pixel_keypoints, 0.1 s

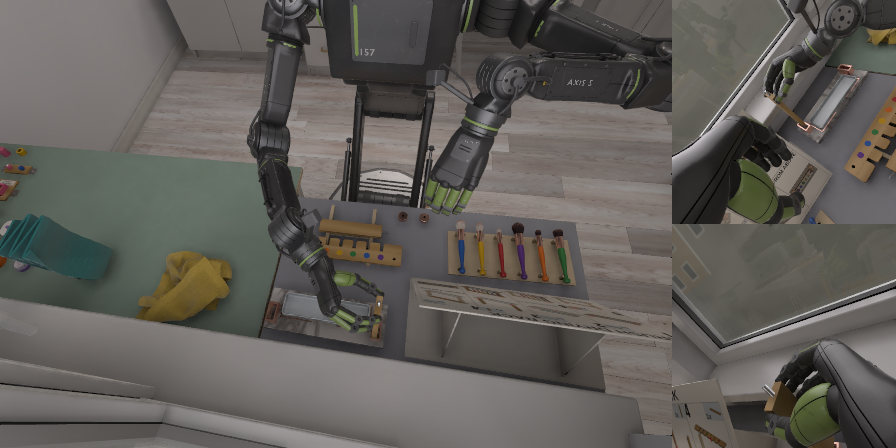R 73 153 660, 93 32 16, -21 85 -49, 31, tips 15 24 124, 21 69 125, 4 70 125, -13 66 122, -27 67 109. L 201 -60 681, 8 49 87, 57 -74 36, 38, tips 15 -20 125, 21 -73 125, 4 -73 126, -12 -74 122, -27 -76 109. Base. Camera 871, -8 -49 -87

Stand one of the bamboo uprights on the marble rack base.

R478594502539608496537635507t501525493i499486496m500492498r500497499l500500500 L616390500609437499597466502t500500500i500500500m500500500r500500500l500500500 B500500500
